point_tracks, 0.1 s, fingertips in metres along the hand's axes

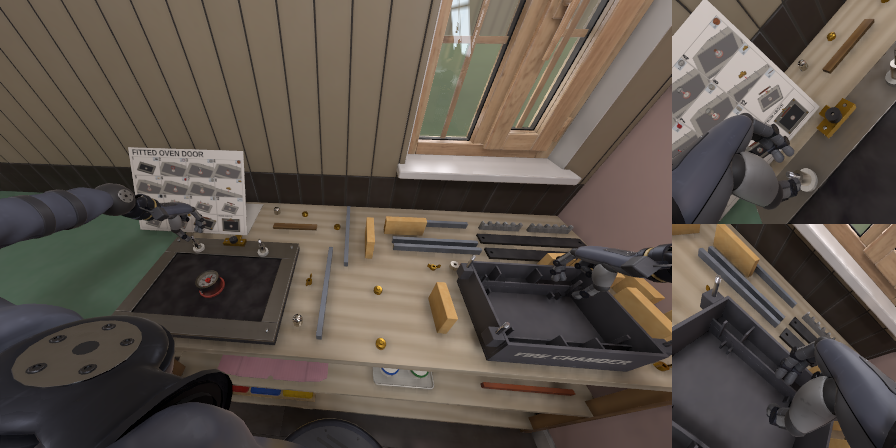R 530 138 510, 0 78 63, -7 -62 78, 32, tips 15 23 124, 23 70 125, 6 70 125, -10 40 66, -22 39 60. L -451 28 705, 0 74 67, -36 63 -69, 26, tips 15 -26 125, 24 -67 125, 6 -68 126, -10 -42 57, -22 -41 52. Base. Head 26 42. Camera 598, 0 -74 -67
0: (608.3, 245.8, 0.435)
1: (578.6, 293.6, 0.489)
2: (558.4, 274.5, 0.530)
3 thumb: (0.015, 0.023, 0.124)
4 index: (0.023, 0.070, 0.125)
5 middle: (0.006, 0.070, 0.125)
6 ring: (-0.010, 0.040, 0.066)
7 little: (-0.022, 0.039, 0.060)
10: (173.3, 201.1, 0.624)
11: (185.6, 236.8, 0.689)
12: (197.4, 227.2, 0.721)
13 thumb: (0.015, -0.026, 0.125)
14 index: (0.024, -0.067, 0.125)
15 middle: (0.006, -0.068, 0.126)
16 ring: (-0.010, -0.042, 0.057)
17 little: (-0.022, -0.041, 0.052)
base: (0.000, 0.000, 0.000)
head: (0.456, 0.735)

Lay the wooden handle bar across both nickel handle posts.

0: (575.5, 230.7, 0.483)
1: (546.8, 271.0, 0.548)
2: (540.6, 264.8, 0.564)
3 thumb: (0.017, 0.040, 0.118)
4 index: (0.023, 0.062, 0.123)
5 middle: (0.006, 0.063, 0.122)
6 ring: (-0.010, 0.040, 0.064)
7 little: (-0.021, 0.039, 0.057)
10: (184.7, 192.5, 0.615)
11: (195.5, 229.8, 0.678)
12: (208.1, 219.8, 0.712)
13 thumb: (0.015, -0.024, 0.125)
14 index: (0.024, -0.069, 0.125)
15 middle: (0.006, -0.069, 0.126)
16 ring: (-0.010, -0.041, 0.062)
17 little: (-0.021, -0.040, 0.056)
